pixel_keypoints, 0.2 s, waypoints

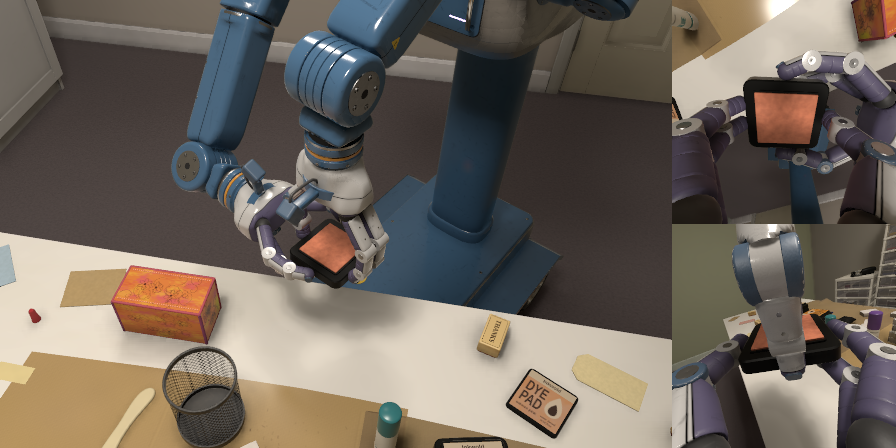R -6 32 722, 76 47 -44, -64 63 -44, 63, tips 0 -44 145, 12 50 147, -12 22 144. L -5 29 705, -2 69 72, -76 -47 44, 74, tips 0 47 145, 12 -44 146, -12 -44 146. Camera 684, 1 -70 -72

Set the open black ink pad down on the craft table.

R426471500522495508465581491t500483500i500517500m500530502 L497422500471511495520559505t500477497i500521497m500521497
